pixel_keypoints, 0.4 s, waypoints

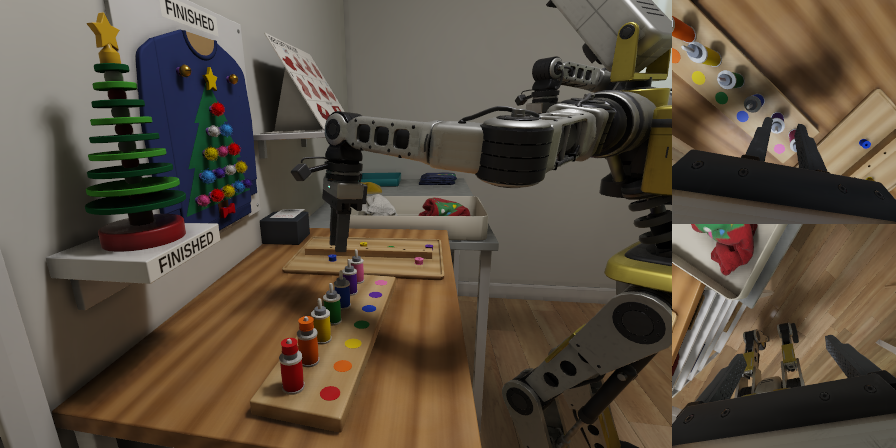R 600 -230 1114, 5 96 27, 82 -20 54, 110. L 4 35 725, -7 97 23, -25 -24 94, 32. Base. Camera 356, -5 -96 -27

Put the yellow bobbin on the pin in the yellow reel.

R706318500 L519426686513500677518509687 B500500500
